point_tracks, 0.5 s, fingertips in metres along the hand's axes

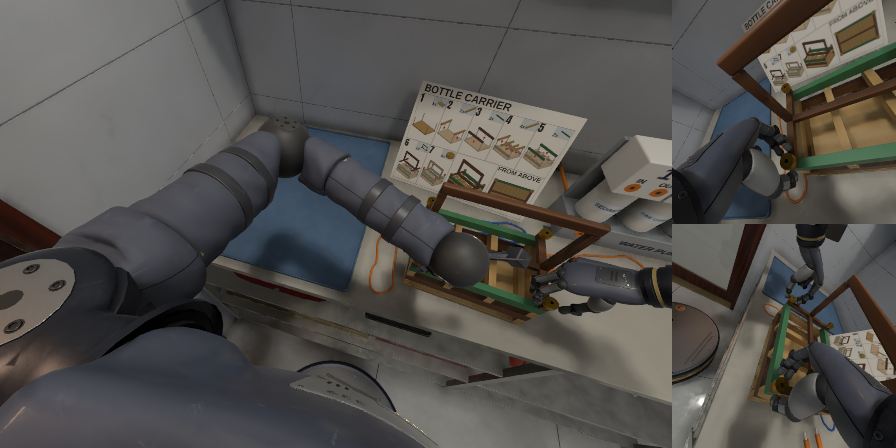R 426 155 509, 1 57 82, -83 -46 33, 30, tips 15 24 124, 23 69 125, 7 70 125, -10 40 66, -21 39 60. L 182 74 564, 0 57 82, -2 82 -57, 30, tips 16 -24 124, 24 -69 125, 6 -69 125, -10 -40 66, -21 -39 60. Base. Head 25 55. Camera 643, 0 -57 -82
0: (602.3, 277.3, 0.411)
1: (565.6, 309.0, 0.501)
2: (537.4, 294.8, 0.517)
3 thumb: (0.015, 0.024, 0.124)
4 index: (0.023, 0.069, 0.125)
5 middle: (0.007, 0.070, 0.125)
6 ring: (-0.010, 0.040, 0.066)
7 little: (-0.021, 0.039, 0.060)
10: (435.4, 225.8, 0.466)
11: (420.1, 267.2, 0.550)
12: (416.4, 246.8, 0.578)
13 thumb: (0.016, -0.024, 0.124)
14 index: (0.024, -0.069, 0.125)
15 middle: (0.006, -0.069, 0.125)
16 ring: (-0.010, -0.040, 0.066)
17 little: (-0.021, -0.039, 0.060)
base: (0.000, 0.000, 0.000)
head: (0.429, 0.961)

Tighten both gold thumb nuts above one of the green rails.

0: (602.7, 277.0, 0.412)
1: (562.2, 307.5, 0.503)
2: (540.3, 295.8, 0.517)
3 thumb: (0.015, 0.028, 0.124)
4 index: (0.024, 0.064, 0.126)
5 middle: (0.007, 0.062, 0.125)
7 little: (-0.021, 0.039, 0.059)
10: (435.8, 226.1, 0.467)
11: (419.2, 264.5, 0.555)
12: (417.0, 249.7, 0.575)
13 thumb: (0.015, -0.031, 0.124)
14 index: (0.024, -0.062, 0.125)
15 middle: (0.006, -0.062, 0.125)
16 ring: (-0.010, -0.040, 0.065)
17 little: (-0.021, -0.039, 0.059)
head: (0.431, 0.959)
